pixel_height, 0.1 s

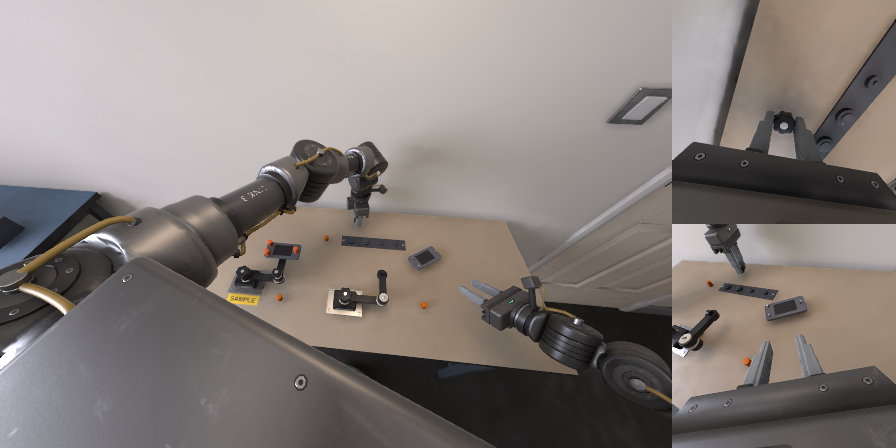R 369 589 245, -34 57 75, 91 -1 42, 34. L 83 669 553, 0 100 0, 11 0 -99, 28. Head 25 52. Camera 701, 0 78 62, 100 0 0

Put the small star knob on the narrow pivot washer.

R470287112500500500500 L360224049500488500494
